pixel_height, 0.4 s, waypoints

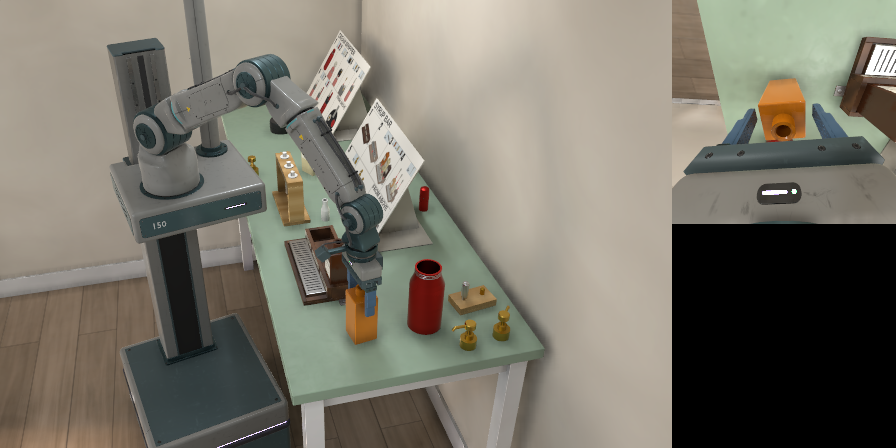R 47 970 1181, 1 100 0, -38 0 93, 81. Base. Camera 1077, -1 55 84, 100 1 0

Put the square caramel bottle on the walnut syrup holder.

R360296111500499500465 B500500500
